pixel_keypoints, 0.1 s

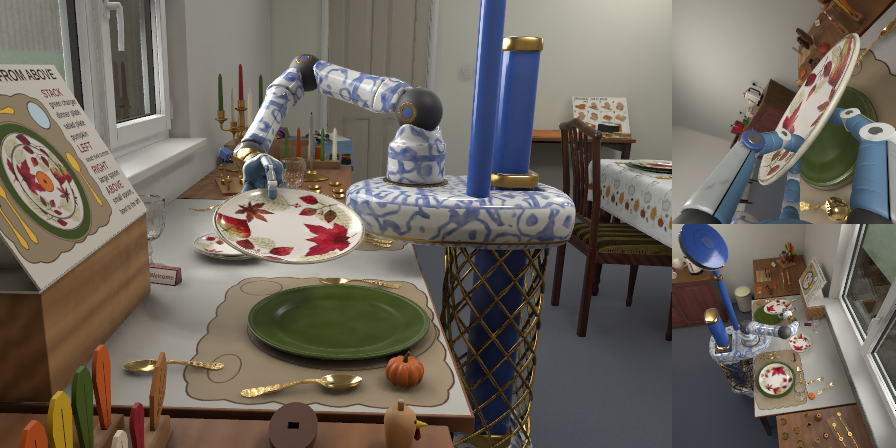R -122 -69 1193, 33 35 -88, -7 94 35, 73, tips 0 18 127, 41 40 146, -41 42 145. Base. Camera 457, 2 -97 -25

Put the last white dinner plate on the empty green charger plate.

R429447471453444477450502472t500514481i498482501m503481501
